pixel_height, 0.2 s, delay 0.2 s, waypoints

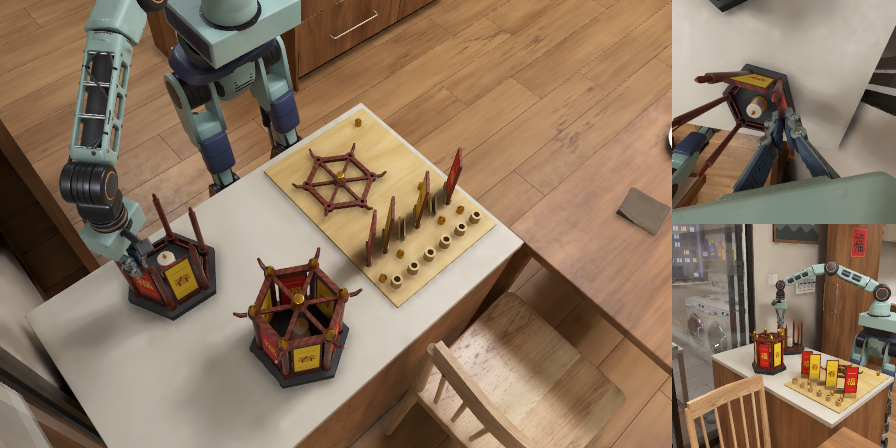R -349 1006 510, 0 100 0, -37 0 -93, 6. Base. Camera 1190, 4 85 52, 100 -4 0

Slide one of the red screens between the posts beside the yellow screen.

R137267176500500500494 B500500500
